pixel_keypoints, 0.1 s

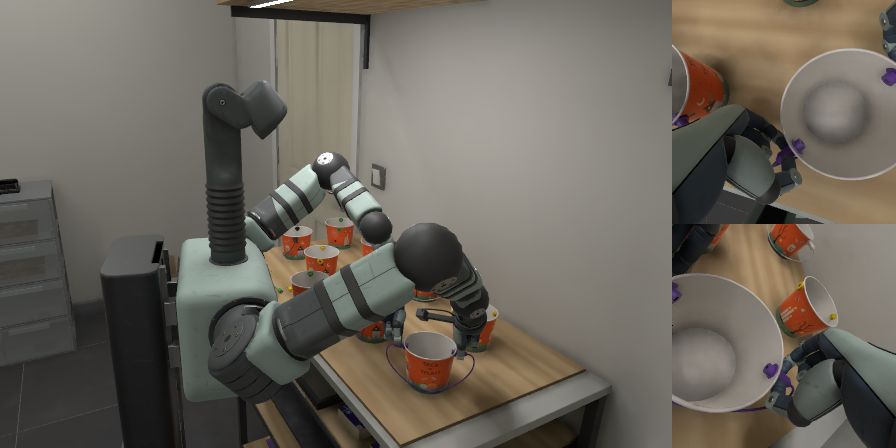R 264 278 1044, -4 96 29, 40 -25 88, 1, tips 12 29 90, 16 46 92, 5 38 52, -9 36 47. L 137 269 1069, 1 93 -38, -9 -38 -92, 1, tips 12 -29 90, 16 -46 92, 5 -38 53, -8 -36 47. Base. Camera 677, 2 -95 -32

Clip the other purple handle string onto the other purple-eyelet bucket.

R627621496620699502621694497t509516492i504483486m500500500r500500500 L561604493564685499564686493t505483491i503515489m500500500r500500500 B500500500
